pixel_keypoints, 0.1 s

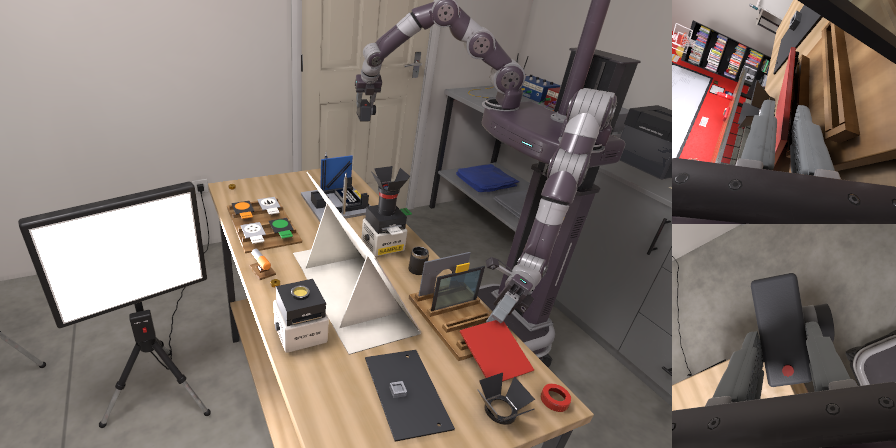R 115 -479 1828, -8 55 83, 99 -4 12, 41. L 385 228 1108, -63 51 -58, -16 65 75, 19. Base. Camera 810, 4 -85 -53

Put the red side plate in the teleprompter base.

R532282500522319500534319499 L678595501657642494659637507 B500500500
